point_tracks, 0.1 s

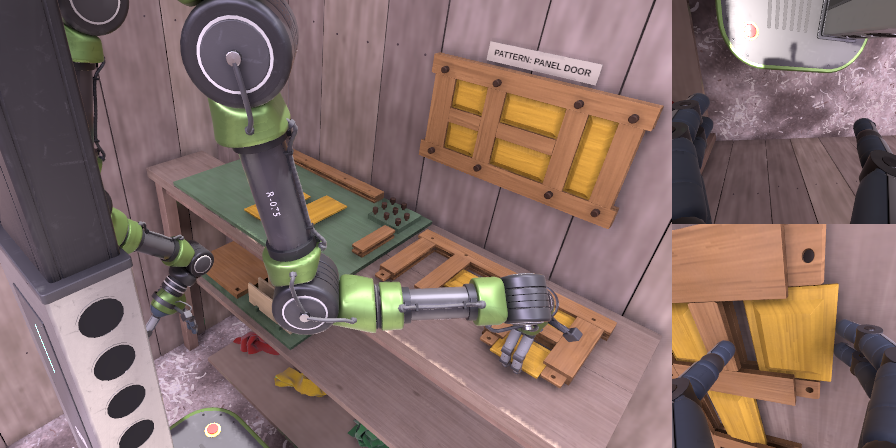R 376 239 936, 13 72 69, -68 57 -46, 92, tips 0 -55 145, 12 54 146, -12 54 146. L -446 301 1255, -17 89 43, -67 22 -71, 126, tips 0 75 145, 12 -74 147, -12 -74 147. Base. Camera 1574, 5 -84 -54
0: (534.2, 307.8, 0.854)
1: (538.3, 324.8, 0.962)
2: (510.4, 363.7, 0.911)
3: (0.000, -0.055, 0.145)
4: (0.012, 0.054, 0.146)
5: (-0.012, 0.054, 0.146)
10: (167.6, 299.3, 1.204)
11: (140.4, 347.5, 1.203)
12: (191.2, 326.1, 1.307)
13: (0.000, 0.075, 0.145)
14: (0.012, -0.074, 0.147)
15: (-0.012, -0.074, 0.147)
base: (0.000, 0.000, 0.000)

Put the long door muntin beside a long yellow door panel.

0: (537.9, 303.1, 0.865)
1: (541.9, 319.7, 0.974)
2: (514.5, 358.2, 0.923)
10: (167.8, 299.2, 1.204)
11: (140.5, 347.4, 1.203)
12: (191.3, 326.1, 1.307)
